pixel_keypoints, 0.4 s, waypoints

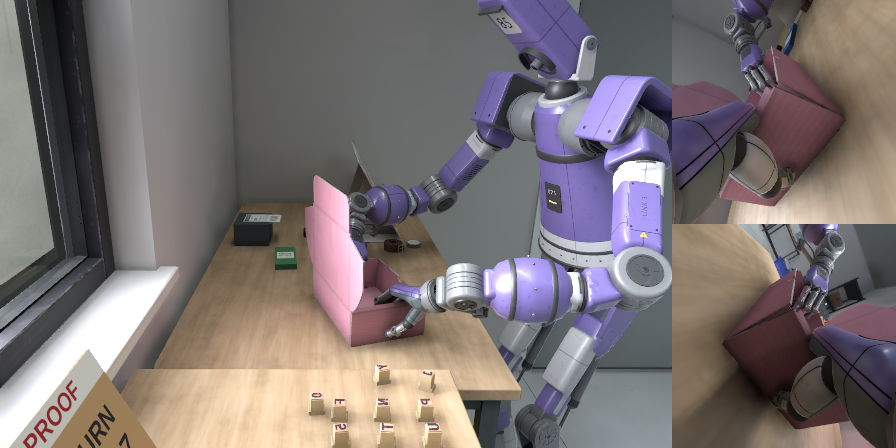R 22 150 1305, -41 91 -6, 34 9 -94, 4, tips 15 40 122, 20 58 125, 4 59 126, -12 63 121. L 109 224 1077, -54 80 27, 31 49 -81, 14, tips 16 -40 121, 21 -69 125, 4 -69 126, -12 -70 121. Base. Camera 569, 2 -95 -31

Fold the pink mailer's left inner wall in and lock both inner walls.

R510524495489586493490587499t503526487i500484494m500487494r500497499 L556597488526667494522657484t503479491i499516495m501514495r500505499 B500500500
